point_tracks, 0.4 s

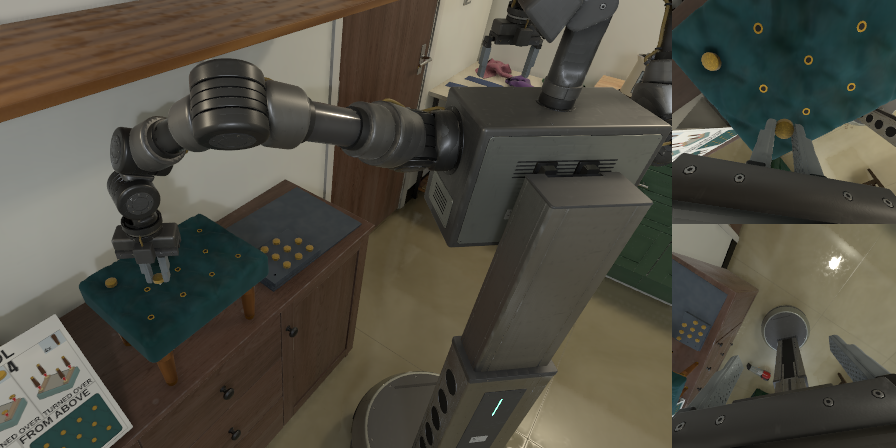R 424 -385 1115, -6 77 64, 99 -4 14, 110. L -363 105 899, -6 76 64, 99 -5 15, 22. Base. Camera 970, 6 -77 -64
0: (518.3, 20.5, 1.039)
1: (478.6, 70.6, 1.106)
2: (526.6, 71.1, 1.125)
10: (143.9, 229.9, 0.822)
11: (167.5, 273.6, 0.903)
12: (146.1, 275.0, 0.896)
base: (0.000, 0.000, 0.000)

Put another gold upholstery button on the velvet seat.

0: (518.4, 20.5, 1.039)
1: (478.6, 70.6, 1.106)
2: (526.7, 71.1, 1.124)
10: (131.9, 257.2, 0.802)
11: (150.9, 300.2, 0.880)
12: (140.4, 300.7, 0.877)
